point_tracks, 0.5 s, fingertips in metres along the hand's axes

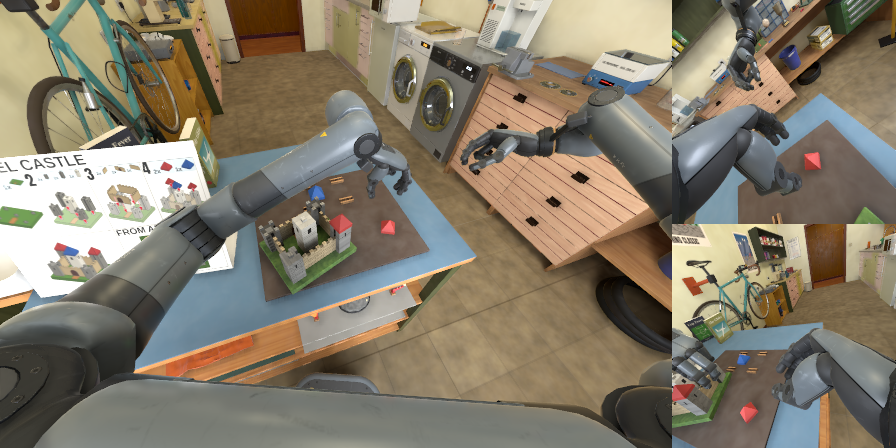R 351 -162 583, -75 56 34, -30 -75 59, 16, tips 17 30 123, 25 63 124, 6 63 125, -13 40 67. L 126 -84 566, 0 62 78, -96 23 -18, 56, tips 16 -11 123, 27 -83 124, 6 -83 124, -13 -40 67. Base. Head 3 52. Camera 590, 0 -62 -78
0: (517.0, 128.1, 0.543)
1: (474.2, 164.8, 0.573)
2: (465.2, 156.7, 0.594)
3 thumb: (0.017, 0.030, 0.123)
4 index: (0.025, 0.063, 0.124)
5 middle: (0.006, 0.063, 0.125)
6 ring: (-0.013, 0.040, 0.067)
10: (394.8, 147.7, 0.472)
11: (370.9, 192.7, 0.559)
12: (398.4, 186.8, 0.573)
13 thumb: (0.016, -0.011, 0.123)
14 index: (0.027, -0.083, 0.124)
15 middle: (0.006, -0.083, 0.124)
16 ring: (-0.013, -0.040, 0.067)
base: (0.000, 0.000, 0.000)
head: (0.058, 0.900)

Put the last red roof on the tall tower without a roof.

0: (516.9, 128.1, 0.543)
1: (474.1, 164.8, 0.573)
2: (465.1, 156.7, 0.594)
6 ring: (-0.013, 0.041, 0.066)
10: (400.4, 179.7, 0.569)
11: (378.5, 211.0, 0.663)
12: (404.4, 211.2, 0.662)
16 ring: (-0.013, -0.040, 0.066)
